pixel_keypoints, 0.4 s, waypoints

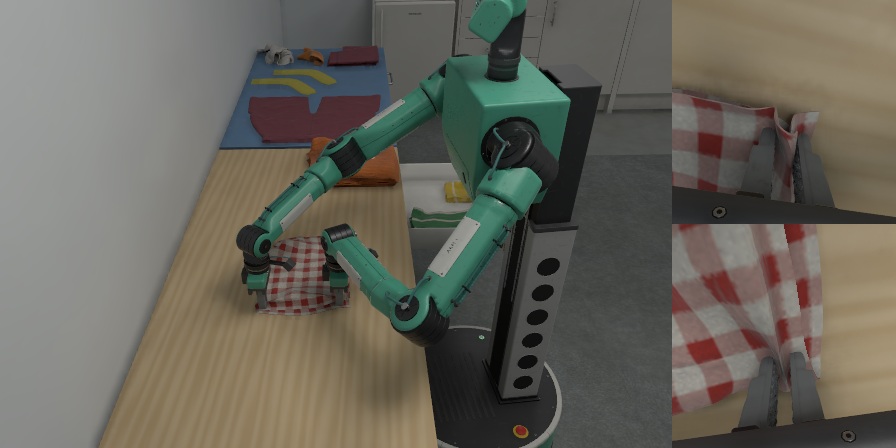R -203 217 1643, 4 83 56, -3 56 -83, 11. L 10 208 1646, 2 81 59, -2 59 -81, 15. Base. Camera 1896, -3 -82 -57

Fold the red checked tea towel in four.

R422565503427611500426620505 L502562502503615504503605500 B500500500
